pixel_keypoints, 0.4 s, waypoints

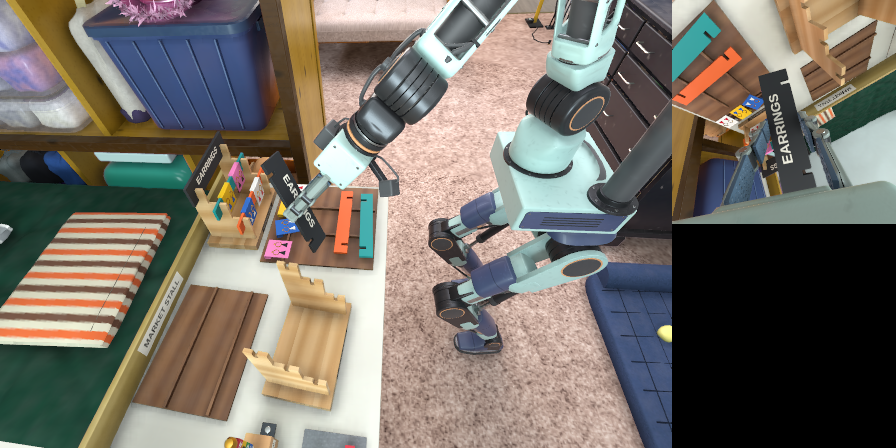R -61 -41 602, -54 45 71, -39 61 -69, 50. Base. Camera 642, -7 -63 -77

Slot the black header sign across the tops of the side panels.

R506437396463453399456498428 B500500500
